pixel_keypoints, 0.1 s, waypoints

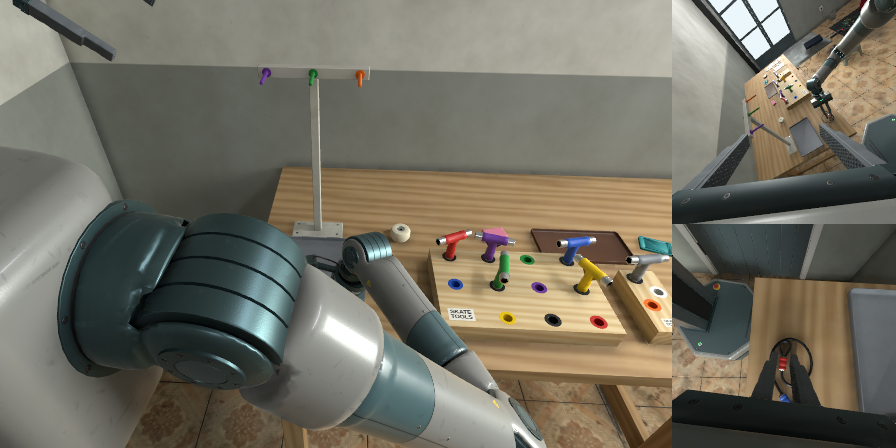R -41 227 909, -37 68 64, 17 -63 76, 22. L -341 -331 689, 78 47 42, -28 86 -44, 128. Camera 1535, 1 -77 -64

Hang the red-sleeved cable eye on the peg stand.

R501609502479660511481649493 L217130501
